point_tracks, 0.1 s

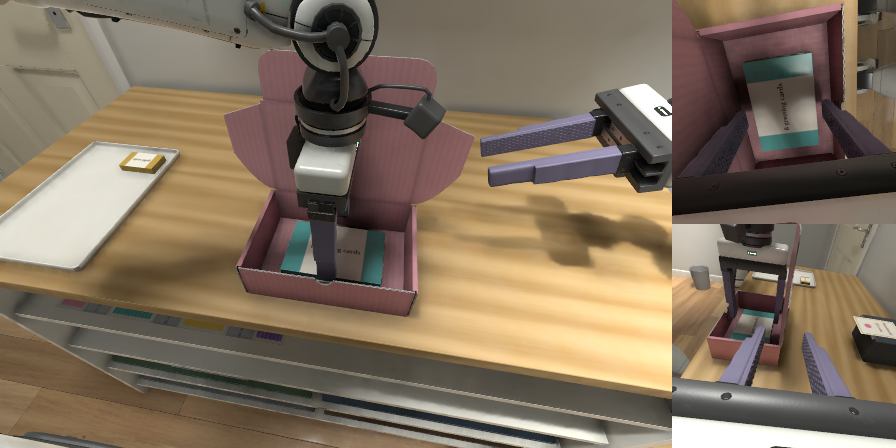R 196 -79 377, -93 12 36, 16 -73 66, 50. L -2 17 422, 0 66 75, -17 74 -65, 100. Base. Head 10 48. Camera 382, 0 -67 -74
0: (615.9, 137.8, 0.334)
1: (499.6, 176.9, 0.354)
2: (489.0, 143.1, 0.400)
10: (332.6, 165.9, 0.332)
11: (325.1, 271.9, 0.384)
12: (340.5, 204.6, 0.461)
base: (0.000, 0.000, 0.000)
head: (0.174, 0.836)

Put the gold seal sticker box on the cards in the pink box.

0: (615.9, 137.9, 0.334)
1: (499.6, 177.0, 0.354)
2: (489.0, 143.2, 0.400)
10: (306.1, 135.8, 0.301)
11: (301.7, 255.5, 0.353)
12: (322.5, 186.4, 0.430)
head: (0.172, 0.833)
